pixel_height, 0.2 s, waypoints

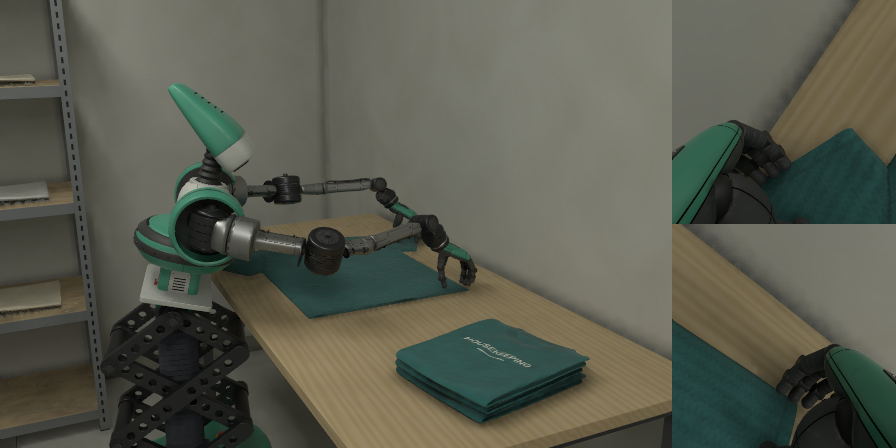R 330 682 1883, 3 100 2, 92 -3 38, 46, tips 15 16 124, 21 78 126, 4 78 125, -12 78 122, -28 80 109. L 242 686 2341, 1 100 1, -100 1 7, 47, tips 15 -16 124, 21 -78 125, 4 -78 125, -12 -78 122, -27 -81 109. Base. Camera 707, 0 26 97, 100 2 0

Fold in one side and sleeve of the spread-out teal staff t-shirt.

R452281024500500500501t500500500i500500500m500500500l500500500 L407238020500500500501t500500500i500500500m500500500r500500500l500500500 B500500500
